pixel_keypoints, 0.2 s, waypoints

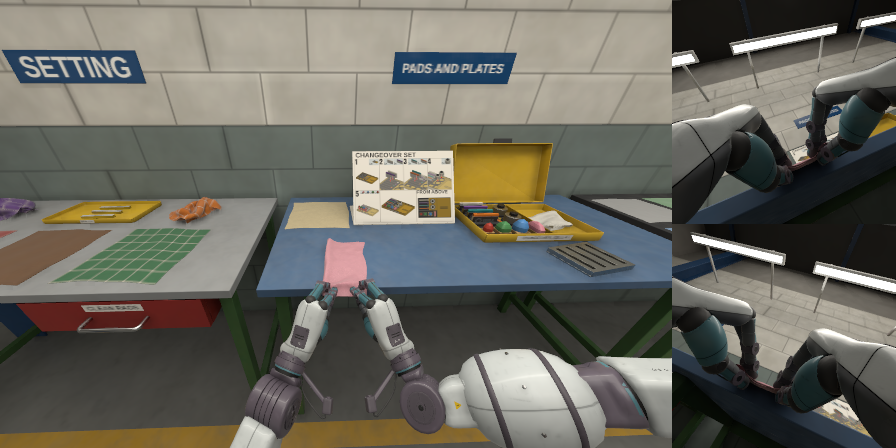R 60 183 597, -38 -28 88, -8 -94 -33, 0, tips 21 51 154, 32 65 156, 6 67 155. L -12 184 594, 36 -29 89, -7 94 34, 0, tips 20 -46 154, 26 -64 155, 6 -63 154. Base. Camera 1301, 0 -88 -48

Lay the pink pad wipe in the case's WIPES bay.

R548647497522606498521597498t504529488i497478490m501490495 L473650499494607499495598499t505468487i503522491m501509495 B500500500
